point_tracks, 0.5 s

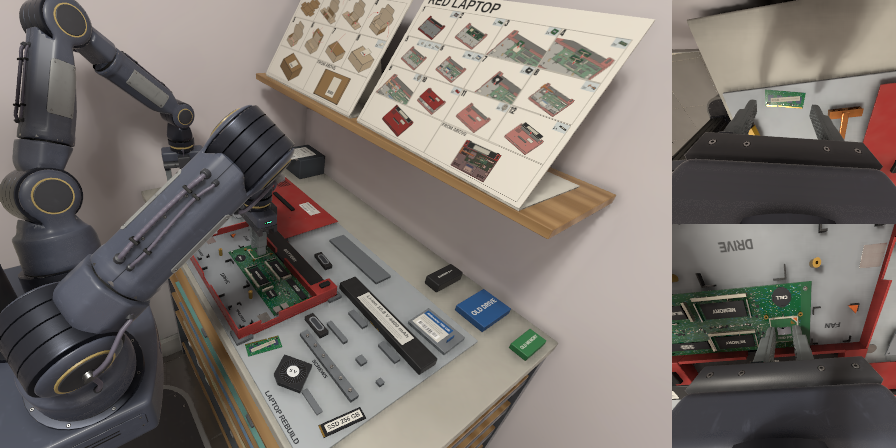R -194 56 922, -10 82 56, -58 -50 64, 24. L -451 -115 1120, -10 83 55, 91 -15 38, 77. Base. Camera 620, 10 -83 -55
0: (256.1, 204.7, 0.855)
1: (261.3, 250.4, 0.908)
2: (253.4, 240.8, 0.936)
10: (181.4, 148.0, 1.054)
11: (203.4, 183.4, 1.139)
12: (169.3, 186.9, 1.102)
base: (0.000, 0.000, 0.000)

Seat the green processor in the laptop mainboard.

0: (256.2, 207.1, 0.857)
1: (261.4, 252.4, 0.910)
2: (253.5, 242.9, 0.939)
10: (181.4, 148.0, 1.054)
11: (203.3, 183.4, 1.139)
12: (169.3, 186.8, 1.102)
